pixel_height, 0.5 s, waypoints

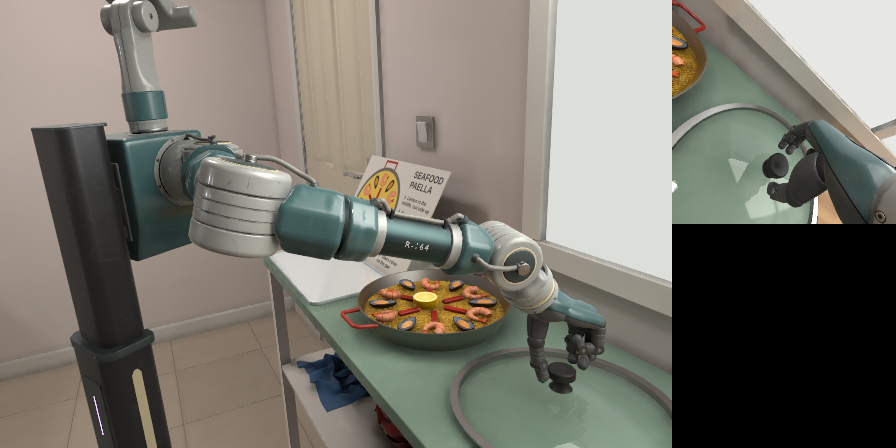R 292 401 602, 6 100 -4, 92 -4 38, 50, tips 15 14 125, 24 79 125, 6 79 126, -10 40 66, -21 39 60. Base. Camera 475, -2 27 96, 100 7 0

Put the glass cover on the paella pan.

R559374056500500500501t500500500i500500500m500500500r500500500l500500500 B500500500
